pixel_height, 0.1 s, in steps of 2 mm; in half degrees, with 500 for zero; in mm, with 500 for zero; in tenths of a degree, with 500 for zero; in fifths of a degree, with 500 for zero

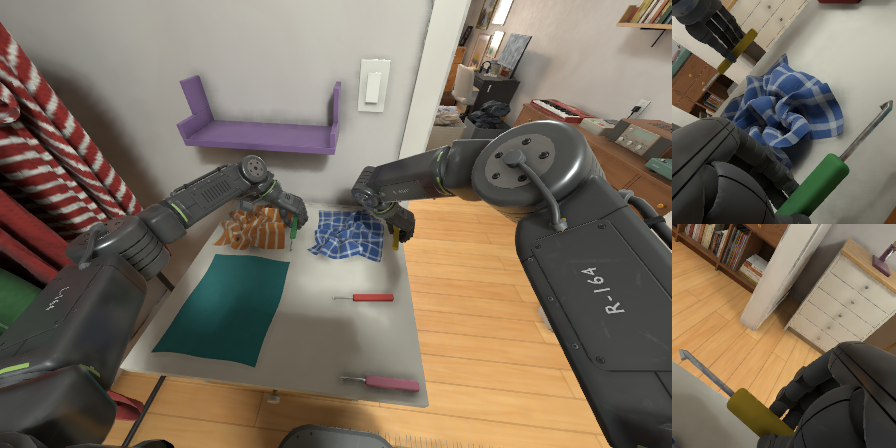R 181 453 451, 1 99 16, 100 0 -9, 11, tips 13 28 105, 17 53 105, 3 51 105, -10 50 103, -23 49 92. L -115 468 488, 1 100 9, -100 0 9, 11, tips 12 -26 105, 17 -50 106, 4 -49 105, -10 -48 103, -24 -46 92. Base. Head 6 43. Camera 1335, 1 69 73, 100 -2 0

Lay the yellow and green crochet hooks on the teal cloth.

R392233443500491500489t499515495i500492498m500496499r500498500l500501500 L291226435500491500489t499484495i500510496m499504499r500503499l500500500 B500500500 E500500
